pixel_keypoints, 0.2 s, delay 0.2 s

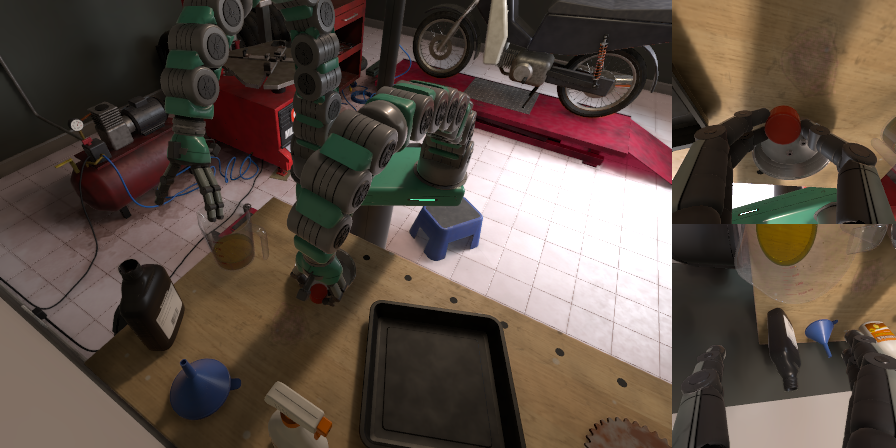R -312 -38 745, -14 95 27, 92 22 -32, 126, tips 0 -76 146, 12 74 146, -12 74 147. L -38 145 764, -5 61 79, -91 -35 21, 30, tips 0 24 145, 12 -23 147, -12 -23 147. Camera 740, 2 -69 -72

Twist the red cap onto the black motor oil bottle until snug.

R365390498346452542387489515t500500500i500500500m500500500 L482555500474594498489603502t500471487i500525490m500525490
